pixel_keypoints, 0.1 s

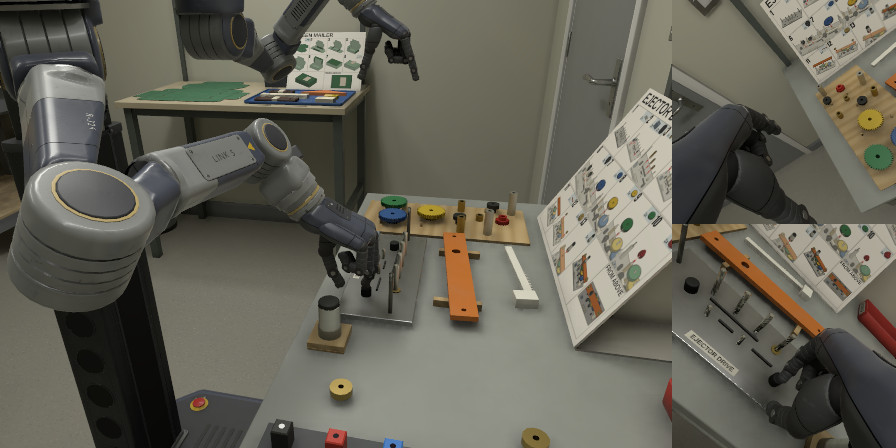R 25 82 750, 7 91 42, 100 -3 -9, 12, tips 15 28 124, 15 66 125, 6 43 74, -10 41 66, -21 39 59. L 111 -313 1050, 2 91 42, -97 -8 23, 69, tips 15 12 123, 15 -103 125, 6 -43 75, -10 -40 68, -21 -39 61. Base. Camera 426, -2 -91 -42

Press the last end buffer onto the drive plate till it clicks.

R513473502502583502526583502t500500500i500503501m500500500r500500500l500500500 L562202487544294486577296488t500487501i500515501m500500500r500500498l500500499 B500500500
